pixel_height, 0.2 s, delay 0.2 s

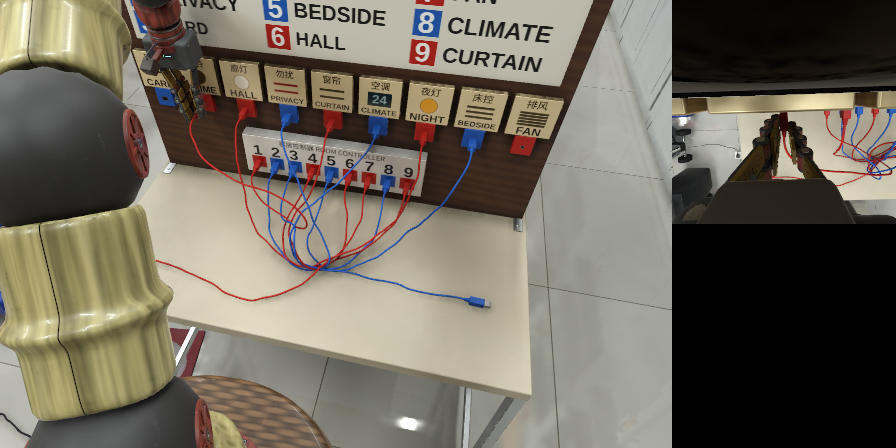R -310 590 865, 3 99 12, 97 0 -23, 12. Camera 820, -1 74 67, 100 1 0

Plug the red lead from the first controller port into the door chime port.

R196107230500499500488
